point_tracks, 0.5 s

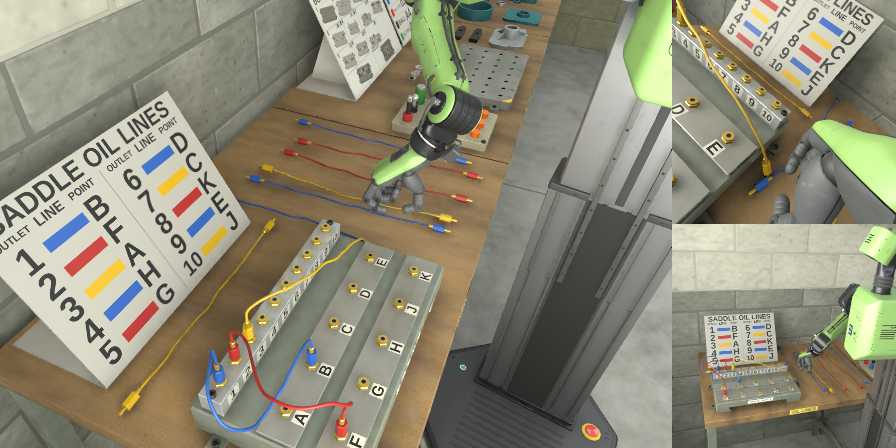R 110 -18 964, 11 82 56, -98 -1 21, 15, tips 17 26 106, 17 68 108, 6 44 74, -10 40 66. Base. Camera 706, 3 -76 -65
0: (390.9, 155.7, 0.896)
1: (403.6, 213.2, 0.960)
2: (384.8, 213.1, 0.967)
3: (0.017, 0.026, 0.106)
4: (0.017, 0.068, 0.108)
5: (0.006, 0.044, 0.074)
6: (-0.010, 0.040, 0.066)
base: (0.000, 0.000, 0.000)

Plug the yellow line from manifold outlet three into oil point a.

0: (391.0, 155.0, 0.898)
1: (403.7, 212.6, 0.961)
2: (384.7, 212.4, 0.969)
5: (0.006, 0.043, 0.075)
6: (-0.010, 0.041, 0.067)
base: (0.000, 0.000, 0.019)
